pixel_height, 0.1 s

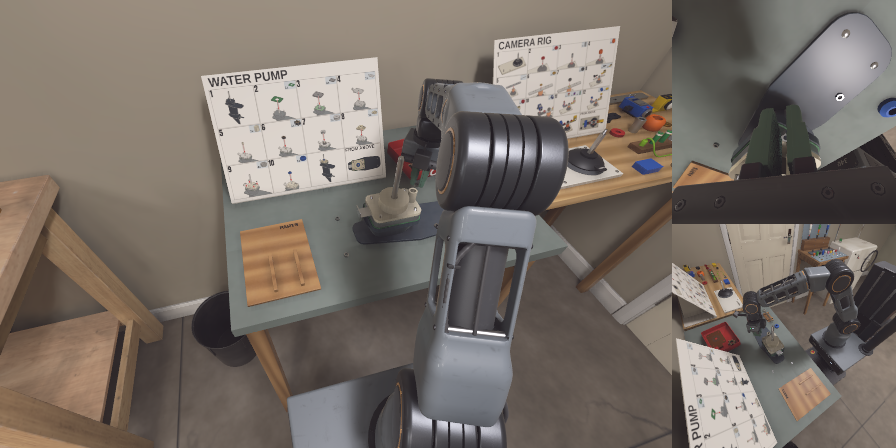R 192 486 572, -2 100 -1, 90 1 -43, 9. Base. Head -14 49. Camera 590, 0 75 66, 100 0 0

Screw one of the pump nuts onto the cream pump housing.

R409175113500481501491 B500500500
